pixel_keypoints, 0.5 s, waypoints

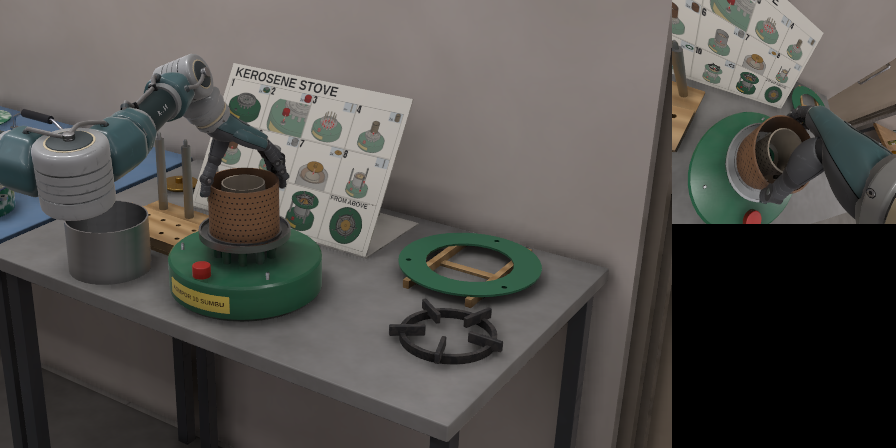R -156 -65 1759, -2 91 40, 84 -21 51, 96, tips 16 -18 120, 21 112 120, 4 112 123, -13 108 121, -28 105 102. Base. Camera 840, 1 -91 -40

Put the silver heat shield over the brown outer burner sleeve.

R404313493t497492495i500508495m500509494r500513492l500511492
